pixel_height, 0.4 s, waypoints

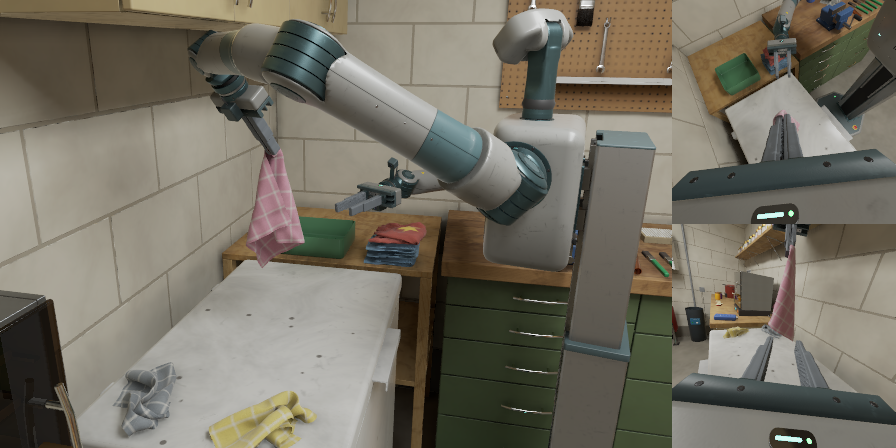R 30 420 1456, -69 10 -72, -72 0 69, 41. L -144 218 1250, 38 79 48, 78 0 -62, 2. Base. Camera 665, 0 30 95, 100 -1 0

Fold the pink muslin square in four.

R344208245500500500500 L272147447500495500503 B500500500
